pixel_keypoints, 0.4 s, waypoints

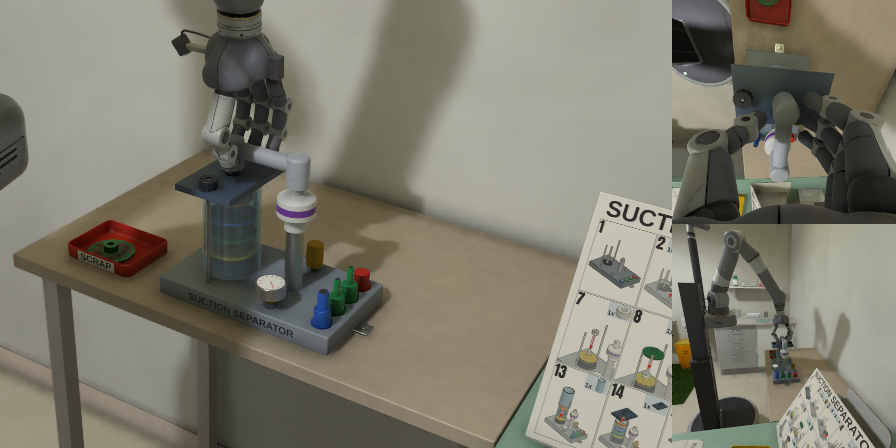R -134 -110 1356, -3 83 55, 45 -48 75, 46, tips 0 -35 176, 30 34 178, 0 34 178, -30 33 178. Base. Camera 782, 6 -88 -47

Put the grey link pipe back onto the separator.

R397179462385318462413289466t500499500i500501500m500500500r500500500 B500500500
